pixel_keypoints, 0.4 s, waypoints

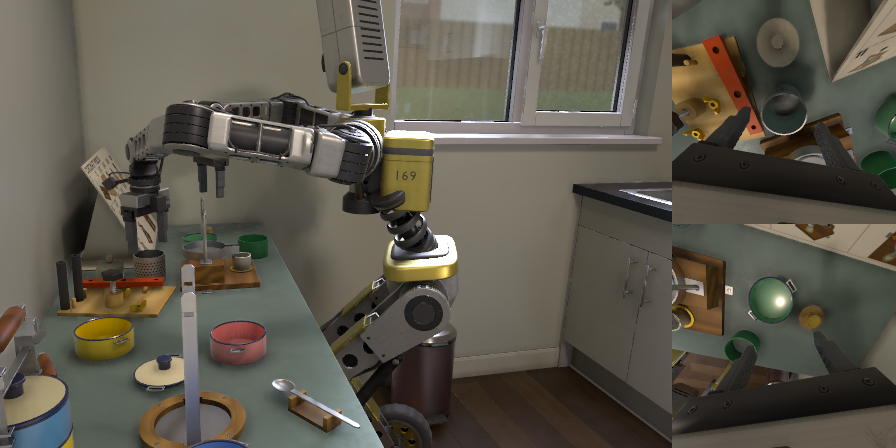R -340 -91 1541, -3 97 24, -67 -20 72, 80. L -429 42 1290, -3 97 25, 37 -22 90, 89. Base. Camera 465, 3 -97 -25

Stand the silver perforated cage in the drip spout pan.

R374383501384453501367445501 L311467506329533507296554503 B500500500
